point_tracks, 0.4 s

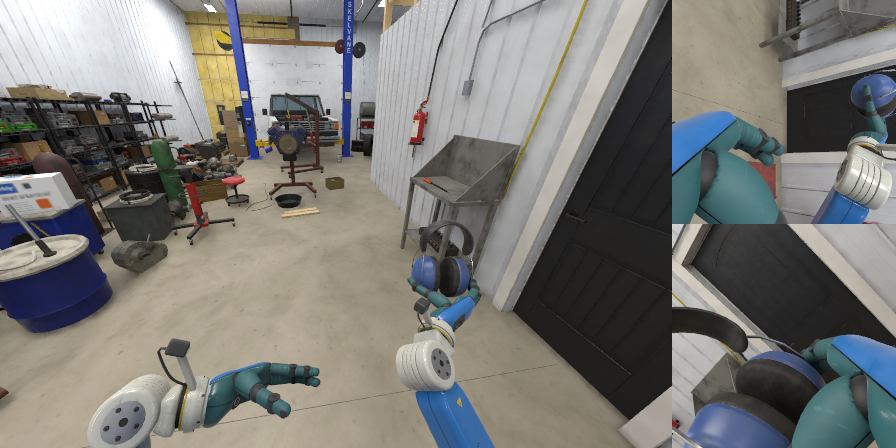R 252 135 543, 0 -46 89, 100 0 0, 96, tips 14 -23 117, 21 114 116, 3 113 121. L -57 262 355, 97 0 -26, -25 -24 -94, 96, tips 15 12 123, 21 -106 124, 4 -106 125. Base. Head 0 27. Camera 1545, 0 -89 -46
0: (464.5, 320.5, 0.436)
1: (415.0, 278.8, 0.543)
2: (462.8, 278.7, 0.543)
3: (0.014, -0.023, 0.117)
4: (0.021, 0.114, 0.116)
5: (0.003, 0.113, 0.121)
10: (234.5, 375.6, 0.386)
11: (281.5, 408.1, 0.300)
12: (311.7, 374.4, 0.409)
13: (0.015, 0.012, 0.123)
14: (0.021, -0.106, 0.124)
15: (0.004, -0.106, 0.125)
base: (0.000, 0.000, 0.000)
head: (0.001, 0.470)

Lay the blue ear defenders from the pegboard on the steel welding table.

0: (465.3, 320.7, 0.436)
1: (415.6, 278.9, 0.542)
2: (463.5, 278.8, 0.543)
3: (0.014, 0.002, 0.124)
4: (0.020, 0.101, 0.120)
5: (0.004, 0.094, 0.123)
10: (235.0, 375.8, 0.385)
11: (282.4, 408.5, 0.300)
12: (312.3, 374.6, 0.408)
base: (0.080, 0.001, -0.004)
